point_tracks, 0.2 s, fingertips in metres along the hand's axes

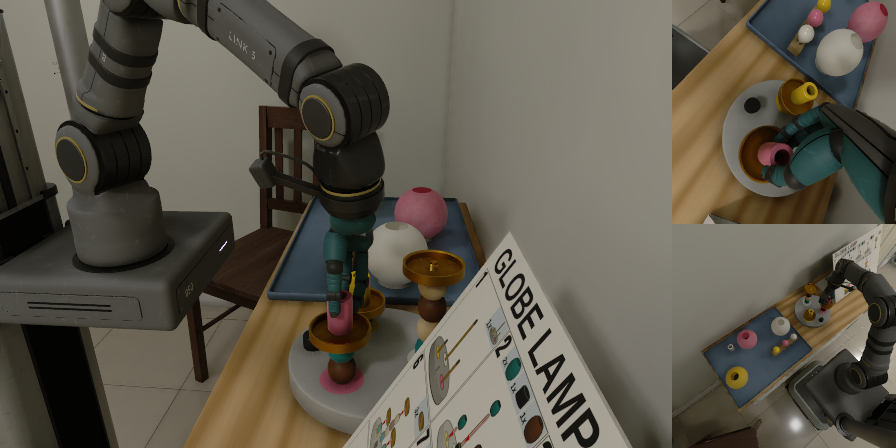R 5 88 538, -13 99 -4, 32 8 95, 25, tips 12 20 104, 19 58 105, 3 58 105. Base. Camera 410, -3 -93 -38
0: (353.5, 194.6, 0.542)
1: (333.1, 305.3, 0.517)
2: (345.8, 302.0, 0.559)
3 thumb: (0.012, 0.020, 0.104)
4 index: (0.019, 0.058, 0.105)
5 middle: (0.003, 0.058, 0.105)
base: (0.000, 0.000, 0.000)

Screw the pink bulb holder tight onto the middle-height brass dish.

0: (376.9, 199.2, 0.526)
1: (330.1, 302.6, 0.527)
2: (350.2, 304.8, 0.547)
3 thumb: (0.015, 0.044, 0.097)
4 index: (0.017, 0.044, 0.101)
5 middle: (0.004, 0.049, 0.102)
